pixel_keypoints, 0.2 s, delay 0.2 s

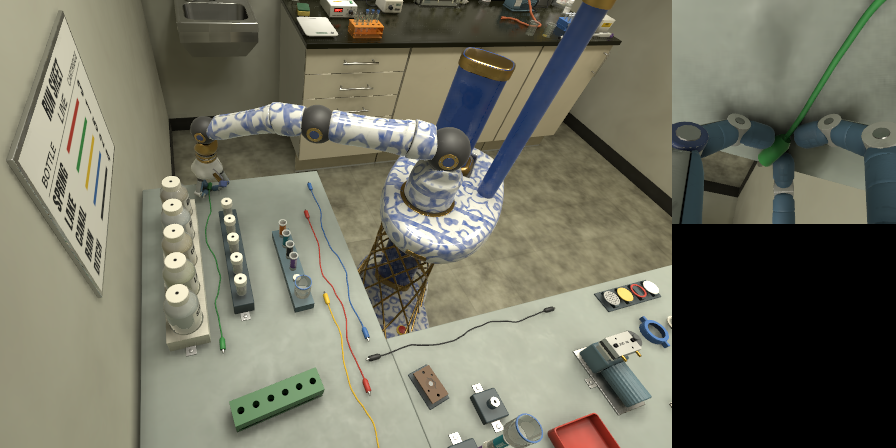R -419 -112 1242, -22 59 78, -96 3 -29, 19, tips 0 -17 132, 15 9 133, -16 9 133. Base. Camera 1706, 13 -66 -74

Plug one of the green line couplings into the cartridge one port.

R371409500377448499368448501t500498501i493496500m501500500 B500500500
